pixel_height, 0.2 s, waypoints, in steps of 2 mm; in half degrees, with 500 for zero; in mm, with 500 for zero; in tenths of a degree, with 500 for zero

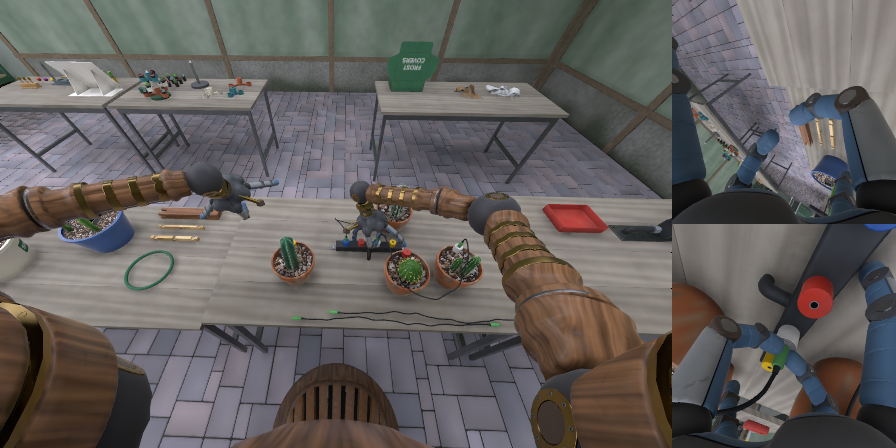R 187 826 573, 34 93 -14, 39 0 92, 7, tips 0 -13 162, 116 0 177, -1 14 162, -115 0 177. L -352 589 594, -11 81 57, 46 55 -70, 25, tips 0 22 163, 144 0 159, 0 -23 163, -140 0 163. Base. Camera 888, 0 77 63, 100 0 0

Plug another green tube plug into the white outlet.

R377240031500500500499t500498500i500500499r499500500 L240199149500500500501t500500500i502500498m500500500r495500495 B500500500
